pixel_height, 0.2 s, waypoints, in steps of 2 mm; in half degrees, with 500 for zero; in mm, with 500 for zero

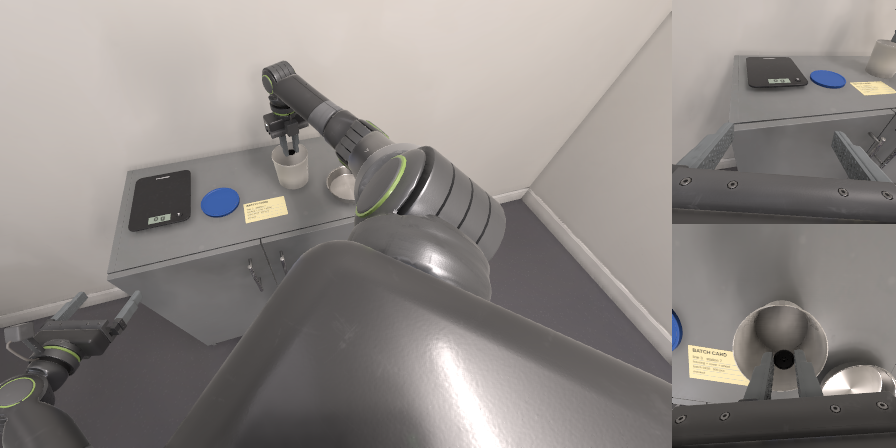R -133 549 673, 0 100 -1, 85 0 52, 22. L -490 587 226, -2 34 94, 100 0 2, 110. Camera 1474, 0 81 59, 100 0 0

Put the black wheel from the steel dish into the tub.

R290158442501500500496 L108297443500500500500
